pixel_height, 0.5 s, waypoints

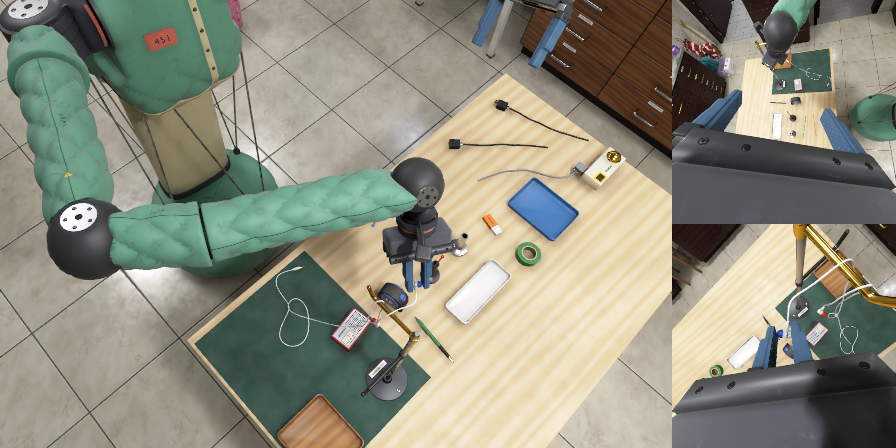R 182 925 335, 12 87 -49, -97 0 -24, 20. L 301 647 637, -38 67 -64, -55 39 74, 110. Camera 1292, 3 90 44, 100 -4 0

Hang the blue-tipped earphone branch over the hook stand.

R398305278490504498480 L506047645500500500500
